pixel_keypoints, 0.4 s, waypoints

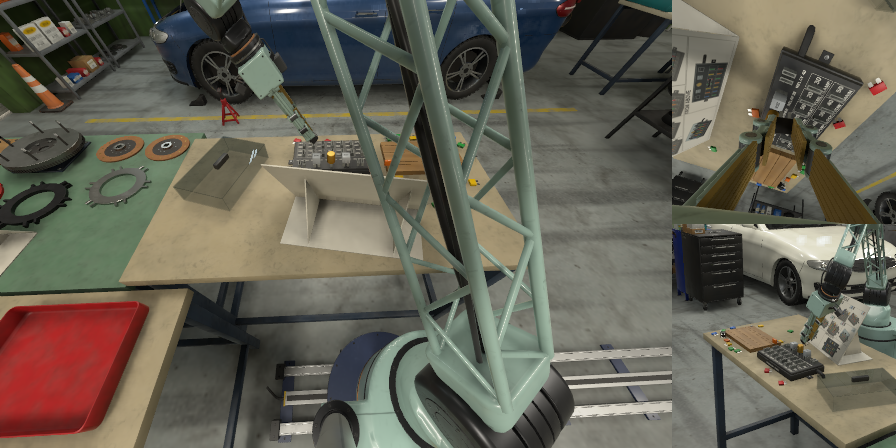R -99 -306 733, 48 47 74, -25 -73 63, 27. Camera 583, 0 -58 -82

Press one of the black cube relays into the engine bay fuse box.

R432342547460386537461377525
